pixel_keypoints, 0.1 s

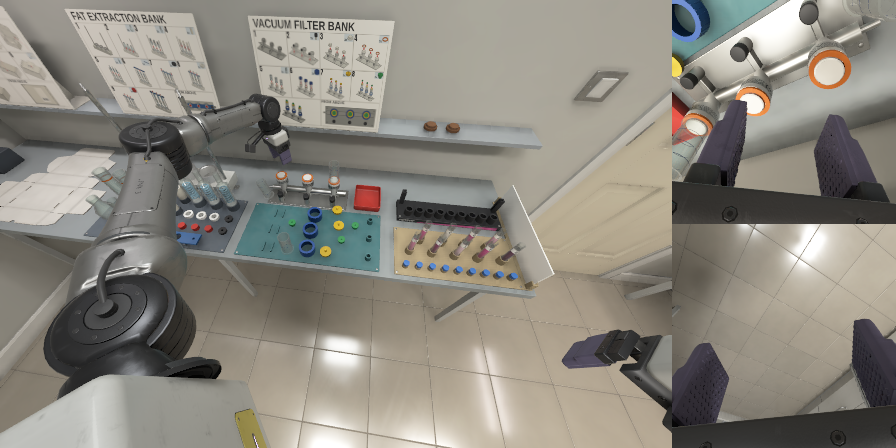R 329 195 249, 0 58 81, 57 67 -48, 94. L -199 -247 817, 11 60 79, -67 -54 51, 53. Head 55 54. Camera 1515, 0 -58 -81

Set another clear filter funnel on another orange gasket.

R912773500 L419357516427397513438408514
